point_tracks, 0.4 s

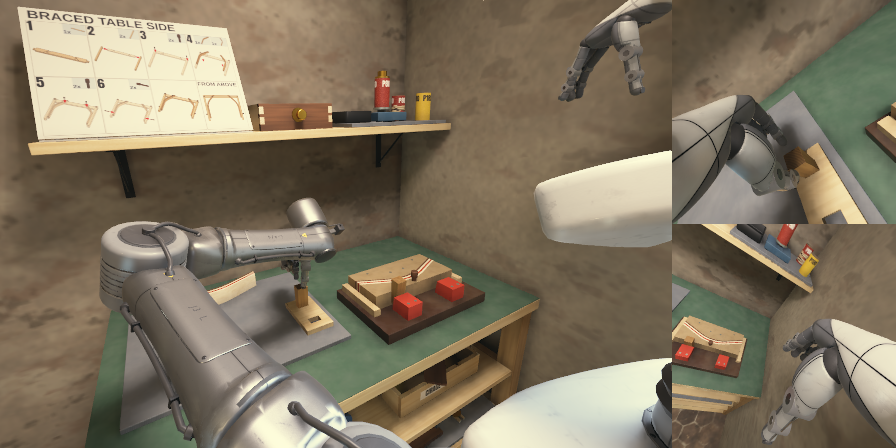R 476 -243 571, 3 95 31, -20 -30 93, 104, tips 9 -10 133, 25 112 135, 7 113 135, -11 113 131. L -99 151 867, 3 95 31, 50 26 -83, 24, tips 14 -23 134, 16 -78 136, 7 -47 80, -11 -44 71. Base. Camera 525, -3 -95 -32
0: (612.9, 13.1, 0.534)
1: (633.3, 85.9, 0.514)
2: (566.5, 92.4, 0.629)
3: (0.009, -0.010, 0.133)
4: (0.025, 0.112, 0.135)
5: (0.007, 0.113, 0.135)
6: (-0.011, 0.113, 0.131)
10: (296.1, 237.2, 0.830)
11: (302.3, 281.1, 0.849)
12: (296.0, 274.7, 0.885)
13: (0.014, -0.023, 0.134)
14: (0.016, -0.078, 0.136)
15: (0.007, -0.047, 0.080)
16: (-0.011, -0.044, 0.071)
base: (0.000, 0.000, 0.000)

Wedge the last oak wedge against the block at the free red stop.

0: (612.6, 13.1, 0.534)
1: (633.1, 85.9, 0.514)
2: (566.3, 92.4, 0.629)
10: (296.8, 246.4, 0.839)
11: (303.0, 289.5, 0.859)
12: (296.6, 283.0, 0.894)
14: (0.016, -0.078, 0.135)
16: (-0.011, -0.043, 0.070)
